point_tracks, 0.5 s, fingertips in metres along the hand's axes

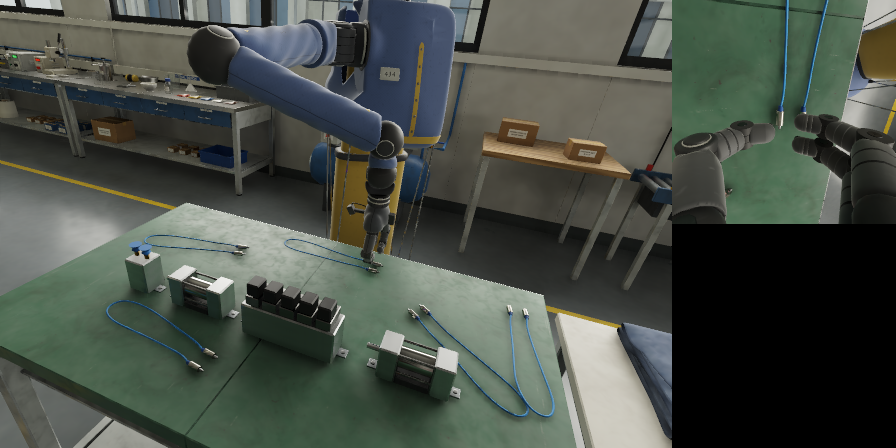R 109 91 1069, -2 83 56, 38 -51 77, 21, tips 0 -22 158, 15 21 160, -15 21 160. Base. Camera 1473, 8 -89 -46
0: (375.4, 219.7, 1.003)
1: (369.8, 257.6, 1.054)
2: (374.0, 249.8, 1.085)
3 thumb: (0.000, -0.022, 0.158)
4 index: (0.015, 0.021, 0.160)
5 middle: (-0.015, 0.021, 0.160)
base: (0.000, 0.000, 0.000)

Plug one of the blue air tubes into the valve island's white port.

0: (372.9, 226.2, 1.015)
1: (367.5, 263.4, 1.066)
2: (371.9, 255.4, 1.097)
